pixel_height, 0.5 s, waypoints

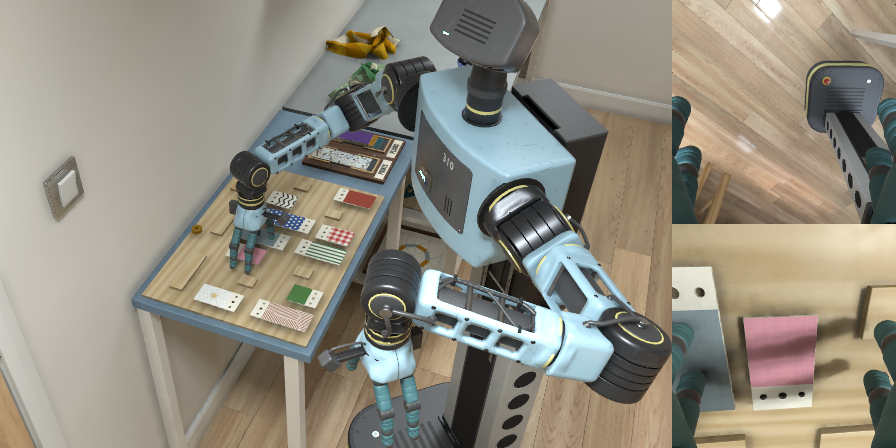R -174 1249 1291, -2 100 -7, -36 -7 -93, 112, tips 19 -64 131, 19 64 131, -19 64 131, -19 -64 131. L 77 892 632, 0 100 0, -35 0 94, 112, tips 19 66 131, 19 -66 131, -19 -66 131, -19 66 131. Base. Camera 1288, 1 67 74, 100 -2 0

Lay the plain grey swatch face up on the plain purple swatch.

R253248035501500500499t500500500i500500500m500500500r500500500 L380394396 B500500500
